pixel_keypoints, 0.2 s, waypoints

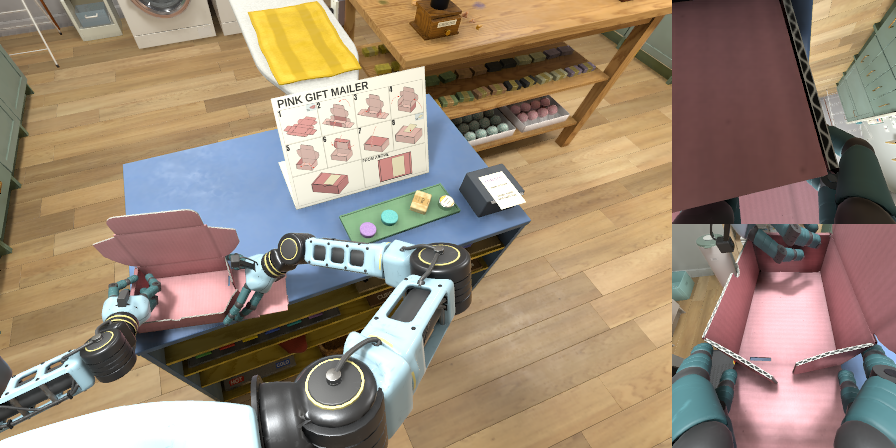R -244 157 853, -76 48 45, -19 -82 55, 112, tips 18 -79 125, 19 83 121, -19 69 129, -19 -63 132. L -449 140 821, -26 -39 88, -96 1 -28, 19, tips 18 26 131, 19 -9 131, -19 -24 131, -19 5 128. Base. Camera 1627, 2 -56 -83

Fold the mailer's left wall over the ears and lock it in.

R430567505398638505395562504t500501500i500496502m500499500r500497499 L290639511297592514310591509t500500500i500504498m500500500r500506504 B500501500
